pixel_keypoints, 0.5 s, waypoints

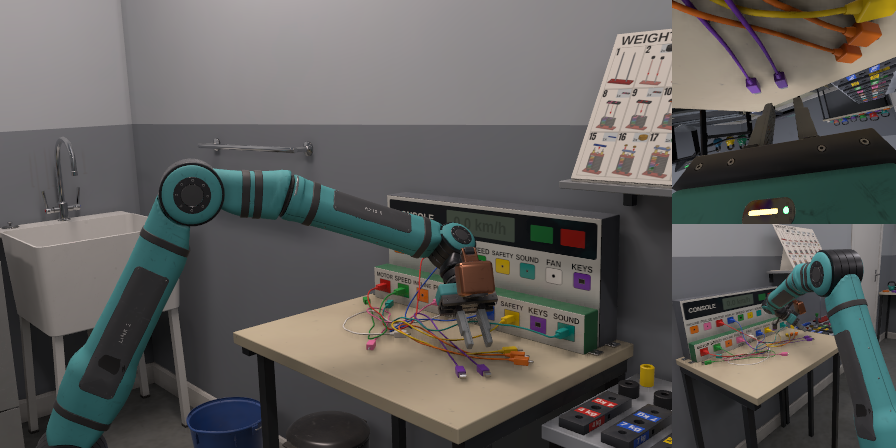R 274 224 1362, 14 78 -61, 99 -7 13, 27. Camera 531, -4 -98 -18

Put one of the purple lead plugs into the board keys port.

R627626492633708493656704495
